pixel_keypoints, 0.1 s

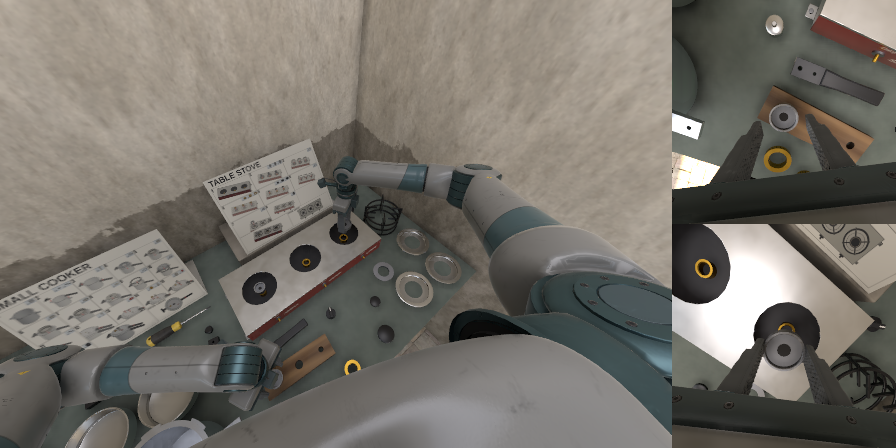R 34 -2 891, 0 62 79, 37 -73 57, 57. L -180 428 624, 0 62 78, 37 -73 58, 63. Base. Camera 853, 0 -62 -78

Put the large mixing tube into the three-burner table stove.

R508467506505506510511489502 L424721500443703500427753500 B500500500
